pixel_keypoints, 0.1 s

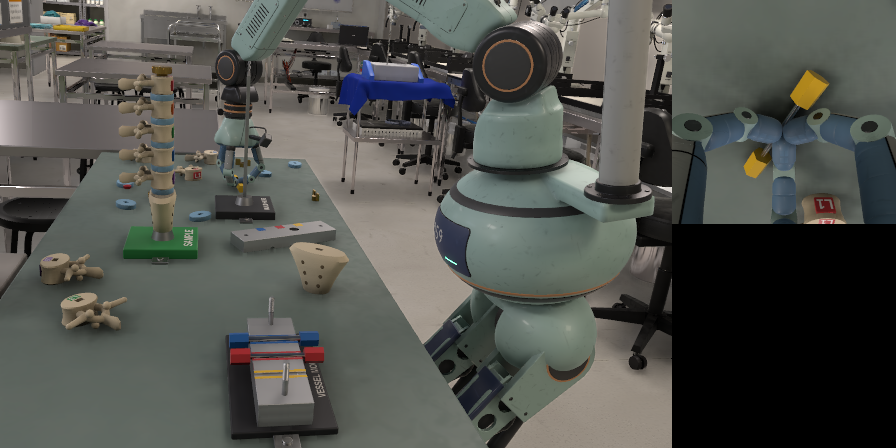R -218 -85 1425, -7 95 31, -95 3 -32, 2, tips 0 -11 133, 7 4 133, -7 4 133. Base. Camera 378, 8 -95 -31

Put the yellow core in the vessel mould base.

R401354498404435497397435499t500505497i496498496m504497496 B500500500
